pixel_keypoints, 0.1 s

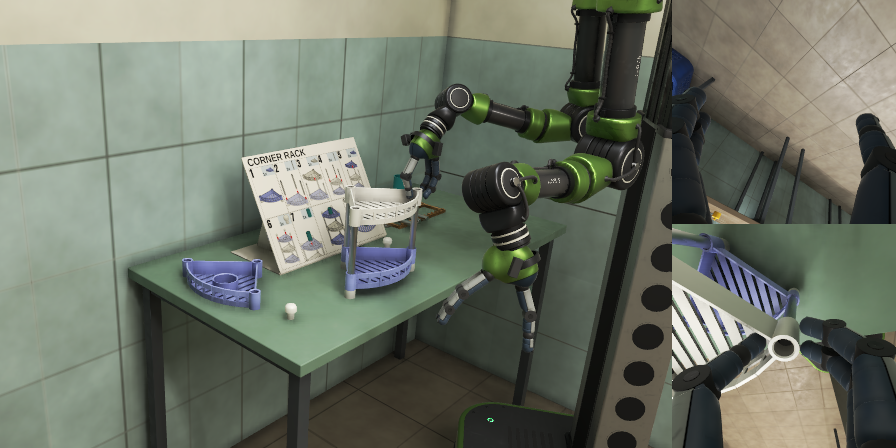R 199 -79 1584, -14 94 30, 75 -9 65, 29, tips 0 -25 145, 12 22 146, -12 22 146. L 249 174 1071, -32 94 14, 95 32 -2, 126, tips 0 75 145, 12 -74 147, -12 -74 147. Base. Camera 660, 5 -94 -34

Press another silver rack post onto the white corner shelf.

R589369496572442494588440499t500495500i500506500m500507501 L673555500689676500606633500 B500500500
